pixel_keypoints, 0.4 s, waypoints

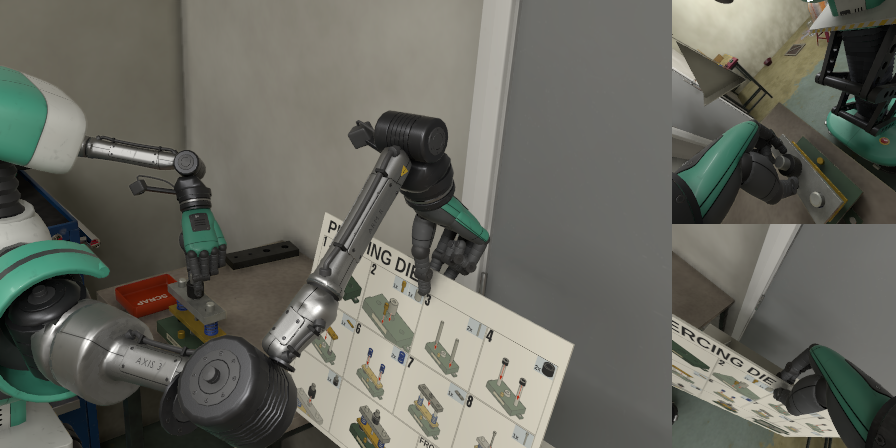R 119 76 1058, -18 94 30, 78 -5 63, 0, tips 16 39 124, 25 50 126, 7 51 124, -10 43 56, -22 42 51. L -266 111 1595, -6 90 43, -35 -42 84, 23, tips 15 -20 124, 15 -74 126, 6 -43 72, -10 -40 63, -22 -40 57. Base. Camera 907, 4 -91 -42

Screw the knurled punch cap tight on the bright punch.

R614452500t509536480i492479489m497486491r500499500l501499501 L357500500348582493370590506t500500500i500500500m500499502r500500502l500500501 B500500500
